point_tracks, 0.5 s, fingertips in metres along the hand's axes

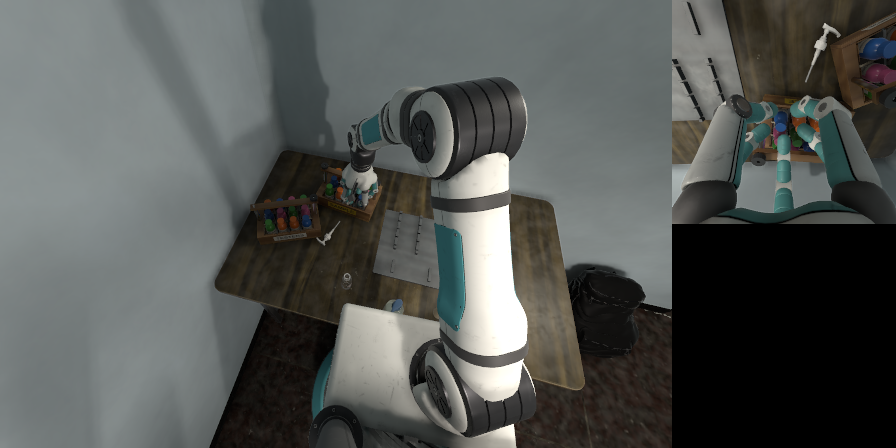R 71 -92 913, -1 52 86, -32 -81 49, 35, tips 0 -26 146, 25 -8 147, 15 20 147, -15 21 147, -25 -8 147. Base. Camera 923, 0 -52 -86
0: (359.0, 171.4, 0.810)
1: (359.1, 202.0, 0.900)
2: (353.1, 189.5, 0.926)
3 thumb: (0.000, -0.026, 0.146)
4 index: (0.025, -0.008, 0.147)
5 middle: (0.015, 0.020, 0.147)
6 ring: (-0.015, 0.021, 0.147)
7 little: (-0.025, -0.008, 0.147)
base: (0.000, 0.000, 0.000)

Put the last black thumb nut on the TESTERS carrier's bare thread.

0: (399.6, 181.5, 0.822)
1: (398.3, 209.7, 0.913)
2: (386.7, 199.3, 0.936)
3 thumb: (0.000, -0.026, 0.147)
5 middle: (0.015, 0.020, 0.146)
